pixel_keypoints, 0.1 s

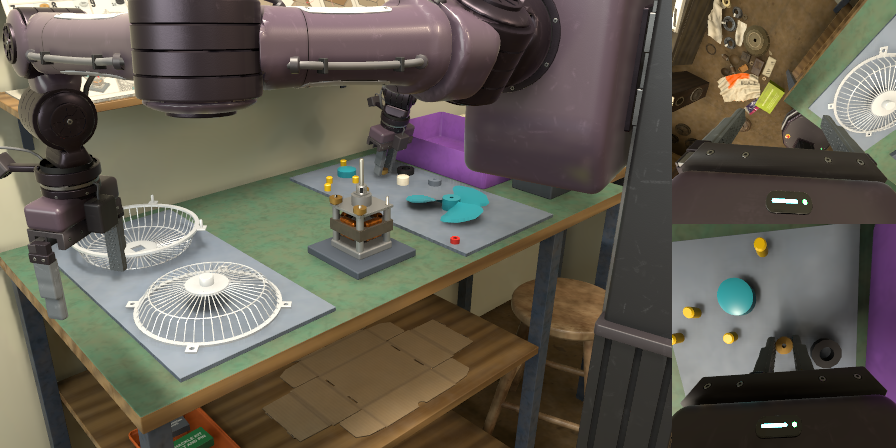R 118 -138 1683, -16 80 58, 76 -27 59, 23. L -298 72 814, 1 91 41, 28 -39 87, 110. Base. Camera 589, -1 -91 -41

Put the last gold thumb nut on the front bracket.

R557343481544409486549406478 L237449500284551500219627500 B500500500
